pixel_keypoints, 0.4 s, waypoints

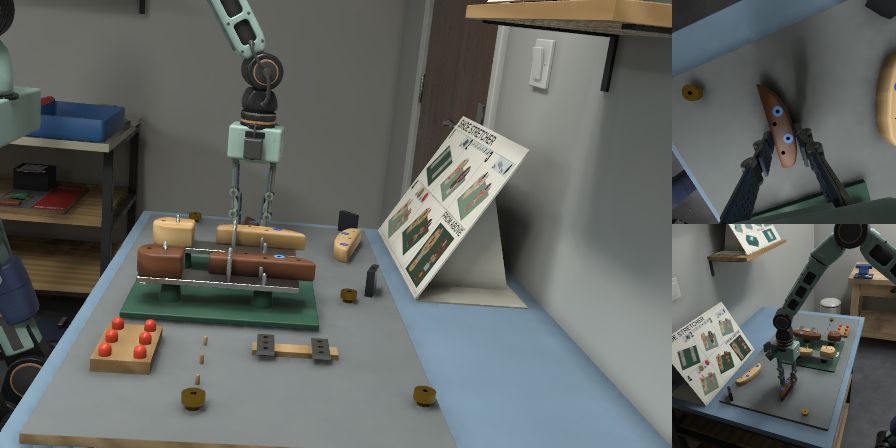R -160 -3 1462, -10 96 25, 99 11 0, 36. Base. Camera 1229, 10 -96 -25

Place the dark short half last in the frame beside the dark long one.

R421362476404458478427462475
